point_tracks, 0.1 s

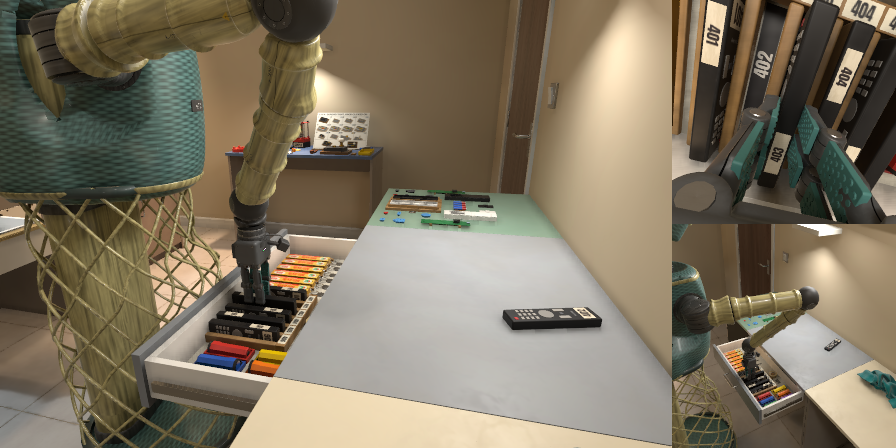R -193 169 981, 2 95 31, -26 31 -92, 20. Base. Camera 1214, -1 -95 -31
0: (252.2, 246.4, 0.944)
1: (259.8, 288.4, 0.999)
2: (252.7, 295.9, 0.963)
base: (0.000, 0.000, 0.000)

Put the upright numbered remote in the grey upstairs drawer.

0: (252.3, 248.0, 0.946)
1: (259.1, 290.6, 0.997)
2: (253.7, 296.4, 0.969)
